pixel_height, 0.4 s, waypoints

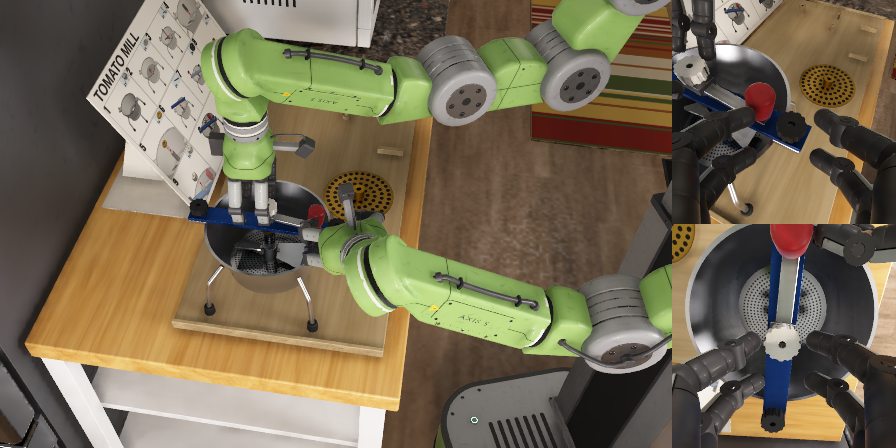R -117 805 732, 0 100 0, -6 0 -100, 34, tips 19 -25 147, 18 25 146, -18 24 146, -18 -25 147. L 3 820 692, -21 60 77, 96 0 27, 44, tips 18 30 146, 18 -30 146, -18 -30 146, -18 30 146. Base. Camera 1003, 0 76 65, 100 0 0

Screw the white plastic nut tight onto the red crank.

R259210198499391500501t500500500i500500500m500500500r500500500 L335230183500500500499t500501500i500500500m500500501r500500501 B500500500
